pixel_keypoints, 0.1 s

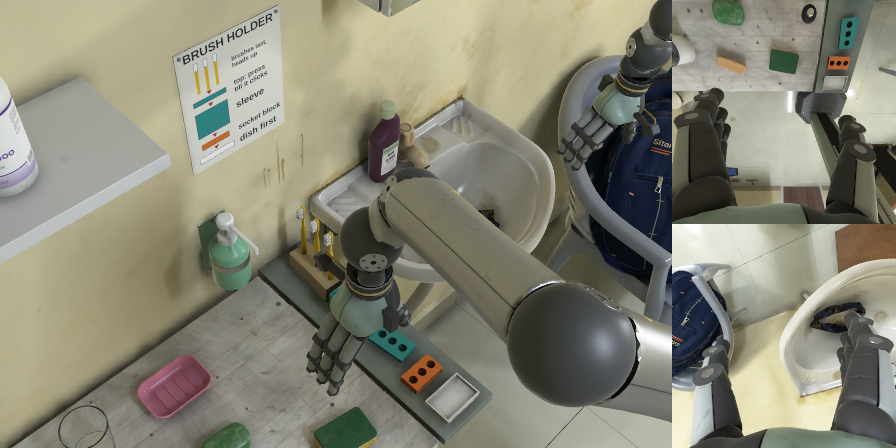R 513 -152 1488, -11 64 76, -88 29 -37, 126, tips 0 -75 145, 23 74 147, 0 74 147, -23 74 147. L 39 172 1076, -1 66 75, 78 -47 42, 126, tips 0 76 145, 23 -74 147, 0 -74 147, -23 -74 147. Base. Camera 1259, 1 -66 -75

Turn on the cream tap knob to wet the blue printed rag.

R795322541801372538744400545i500500500m500500500r500500500 L531605500 B500500500
